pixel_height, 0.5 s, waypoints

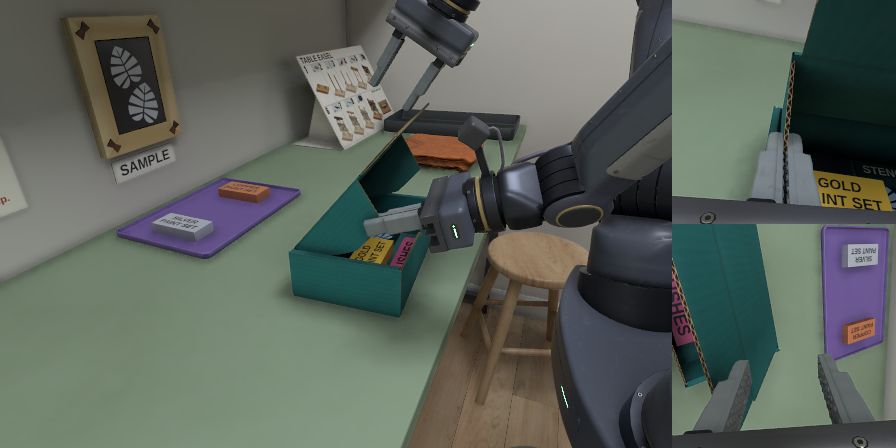R 80 104 649, -50 84 20, -76 -53 38, 50. L 41 244 492, -89 32 32, 32 -4 95, 1. Base. Camera 371, -2 44 90, 100 4 0

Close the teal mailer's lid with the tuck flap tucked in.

R403115234504493498500 L374227123499500497499 B500500500
